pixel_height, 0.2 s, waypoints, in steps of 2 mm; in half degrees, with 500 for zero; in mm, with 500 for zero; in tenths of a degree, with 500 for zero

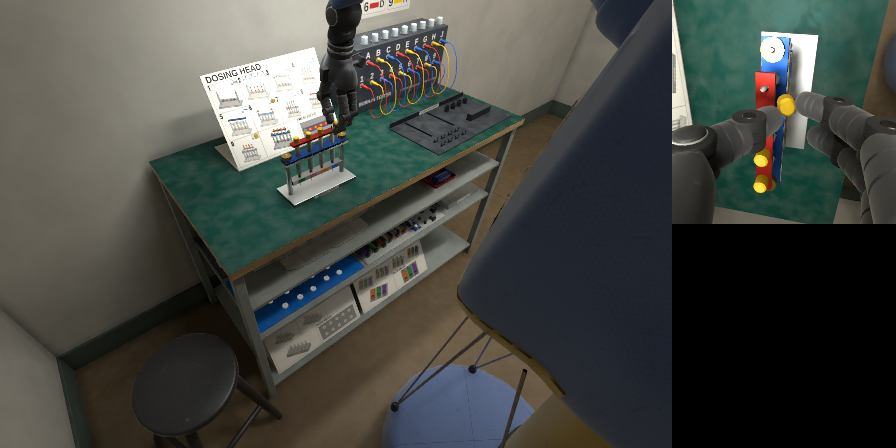R -10 455 894, -10 99 12, 61 16 -78, 15, tips 0 -13 177, 15 18 179, -15 32 178. Base. Camera 1474, 0 68 73, 100 1 0

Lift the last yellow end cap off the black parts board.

R324122510500500499498t500500500i500497499m500500500 B500500499
